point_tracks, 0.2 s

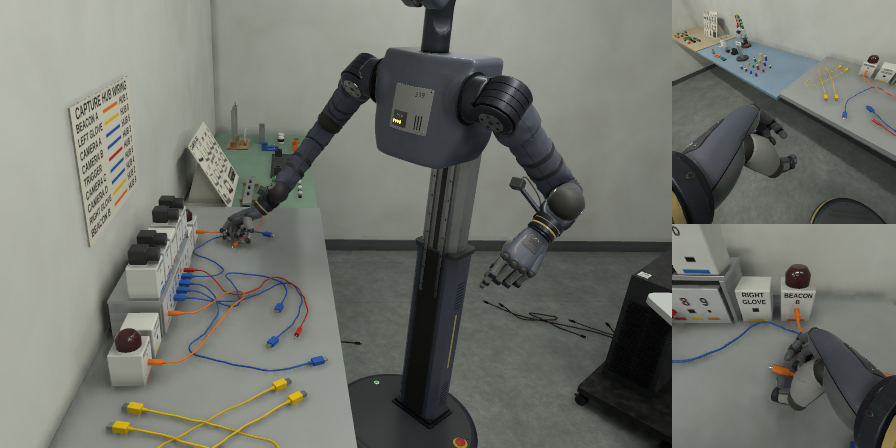R -330 65 1739, -18 97 -17, -97 -14 20, 14, tips 17 26 107, 17 67 108, 6 43 74, -10 40 66, -22 39 60. L 318 114 1125, -51 67 54, 44 -34 83, 17, tips 15 -24 124, 15 -69 125, 6 -43 74, -10 -40 66, -22 -39 59. Base. Camera 776, 5 -92 -40
0: (241.1, 207.3, 1.760)
1: (238.3, 243.6, 1.736)
2: (228.7, 242.1, 1.743)
3: (0.017, 0.026, 0.107)
4: (0.017, 0.067, 0.108)
5: (0.006, 0.043, 0.074)
6: (-0.010, 0.040, 0.066)
7: (-0.022, 0.039, 0.060)
10: (526.3, 240.0, 1.059)
11: (488.0, 273.5, 1.140)
12: (484.3, 280.9, 1.109)
13: (0.015, -0.024, 0.124)
14: (0.015, -0.069, 0.125)
15: (0.006, -0.043, 0.074)
16: (-0.010, -0.040, 0.066)
17: (-0.022, -0.039, 0.059)
base: (0.000, 0.000, 0.000)

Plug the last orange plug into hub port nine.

0: (241.3, 209.9, 1.763)
1: (238.5, 246.2, 1.738)
2: (228.9, 244.6, 1.745)
3: (0.017, 0.026, 0.106)
7: (-0.021, 0.039, 0.060)
10: (526.4, 240.0, 1.060)
11: (488.1, 273.5, 1.140)
12: (484.5, 280.8, 1.110)
16: (-0.010, -0.040, 0.065)
17: (-0.021, -0.039, 0.059)
